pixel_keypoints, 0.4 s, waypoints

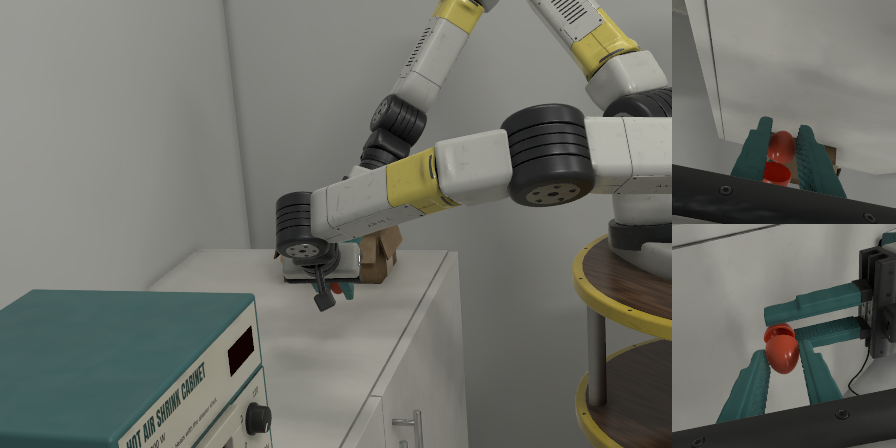R 4 57 1664, -38 87 -31, -19 -40 -90, 30. L 2 105 1644, 18 39 90, -98 3 19, 25. Camera 642, -8 -96 -28

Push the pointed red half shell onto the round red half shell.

R529471497503571489500565505 L486557500490598500512597501
